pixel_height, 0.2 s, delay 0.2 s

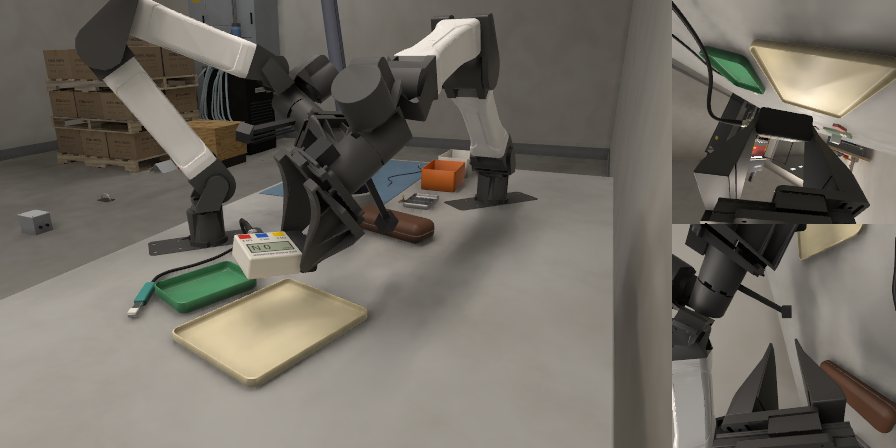R -7 166 767, 59 45 -67, -39 89 26, 28. L -51 239 597, -74 61 -27, 47 19 -86, 60. Camera 319, -1 32 95, 100 2 0

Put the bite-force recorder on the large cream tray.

R332162153500500500499 L313276050495497481490
